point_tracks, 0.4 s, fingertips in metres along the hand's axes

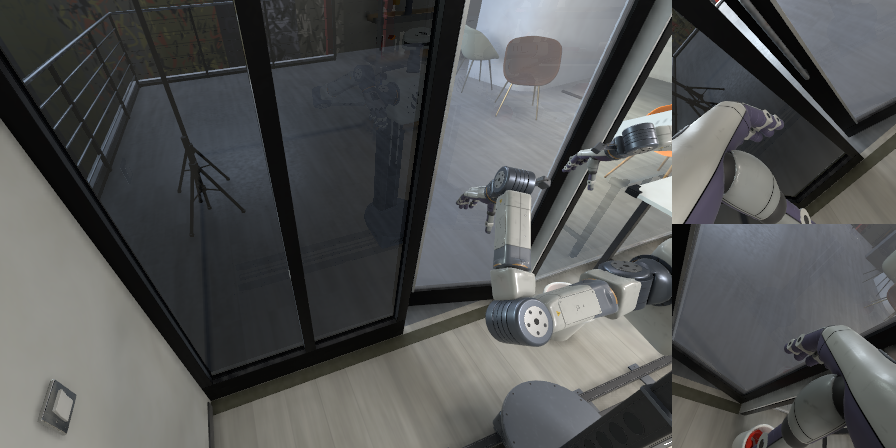R 845 -162 1134, 4 75 66, -15 -65 75, 96, tips 15 -12 123, 21 106 124, 4 106 125, -13 107 122, -28 104 102. L 433 -22 987, 4 75 66, 15 64 -75, 96, tips 15 12 123, 21 -106 124, 4 -106 125, -13 -107 122, -28 -104 102. Base. Camera 1915, -4 -75 -66
0: (594.0, 145.3, 1.055)
1: (589.6, 185.9, 1.091)
2: (565.9, 168.0, 1.178)
3 thumb: (0.015, -0.012, 0.123)
4 index: (0.021, 0.106, 0.124)
5 middle: (0.004, 0.106, 0.125)
6 ring: (-0.013, 0.107, 0.122)
7 little: (-0.028, 0.104, 0.102)
10: (488.2, 182.9, 0.908)
11: (487.2, 228.5, 0.943)
12: (468.7, 204.4, 1.030)
13 thumb: (0.015, 0.012, 0.123)
14 index: (0.021, -0.106, 0.124)
15 middle: (0.004, -0.106, 0.125)
16 ring: (-0.013, -0.107, 0.122)
17 little: (-0.028, -0.104, 0.102)
base: (0.000, 0.000, 0.000)

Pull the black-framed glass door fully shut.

0: (594.6, 145.2, 1.056)
1: (590.2, 185.8, 1.091)
2: (566.5, 167.8, 1.178)
10: (489.1, 182.6, 0.908)
11: (488.0, 228.1, 0.943)
12: (469.5, 204.1, 1.030)
base: (-0.011, 0.058, -0.107)
